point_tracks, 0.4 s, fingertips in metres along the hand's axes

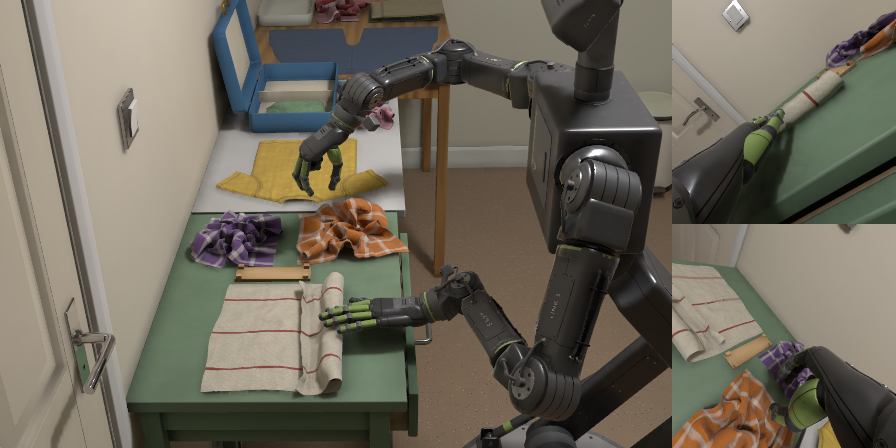R -33 -80 1943, 2 87 50, -95 17 -26, 35, tips 15 22 124, 24 71 125, 6 72 125, -10 40 66, -21 39 60. L 61 228 1758, -45 77 45, 89 41 20, 29, tips 56 -104 74, 26 -142 98, 4 -153 102, -18 -145 97, -40 -123 85. Base. Camera 1828, -3 -87 -50
0: (317.8, 134.4, 1.883)
1: (331.6, 183.6, 1.950)
2: (307.2, 187.7, 1.936)
3 thumb: (0.015, 0.022, 0.124)
4 index: (0.024, 0.071, 0.125)
5 middle: (0.006, 0.072, 0.125)
6 ring: (-0.010, 0.040, 0.066)
7 little: (-0.021, 0.039, 0.060)
10: (396.7, 295.1, 1.704)
11: (377.9, 345.6, 1.762)
12: (355.4, 335.8, 1.753)
13 thumb: (0.056, -0.104, 0.074)
14 index: (0.026, -0.142, 0.098)
15 middle: (0.004, -0.153, 0.102)
16 ring: (-0.018, -0.145, 0.097)
17 little: (-0.040, -0.123, 0.085)
base: (0.000, 0.000, 0.000)

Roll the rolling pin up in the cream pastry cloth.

0: (317.9, 134.3, 1.883)
1: (331.7, 183.5, 1.950)
2: (307.4, 187.6, 1.936)
3 thumb: (0.015, 0.021, 0.124)
4 index: (0.024, 0.072, 0.126)
5 middle: (0.007, 0.072, 0.125)
7 little: (-0.021, 0.039, 0.059)
10: (396.2, 295.9, 1.704)
11: (378.6, 346.7, 1.763)
12: (355.4, 337.0, 1.753)
13 thumb: (0.056, -0.104, 0.075)
14 index: (0.027, -0.145, 0.094)
16 ring: (-0.018, -0.144, 0.098)
